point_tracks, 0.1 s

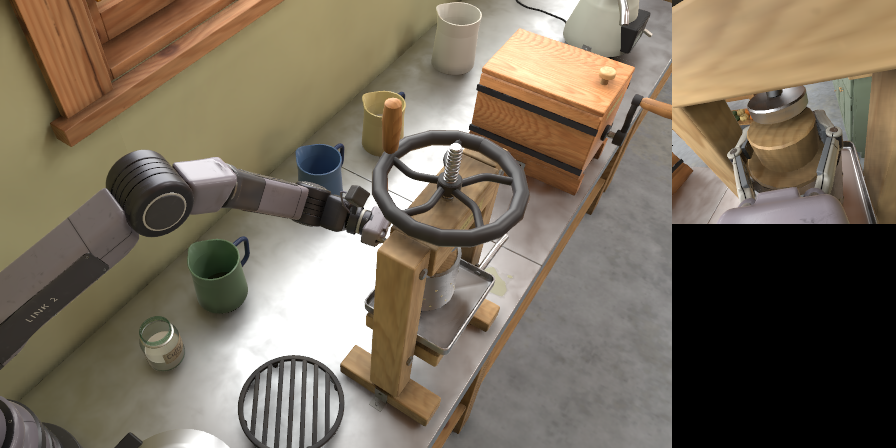R 143 31 922, 93 31 -19, -36 72 -60, 64. Camera 1005, -2 -65 -76
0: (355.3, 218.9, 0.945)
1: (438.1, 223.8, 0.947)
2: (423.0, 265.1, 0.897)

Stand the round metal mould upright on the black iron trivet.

0: (335.0, 210.1, 0.954)
1: (416.2, 217.0, 0.953)
2: (401.9, 252.9, 0.909)
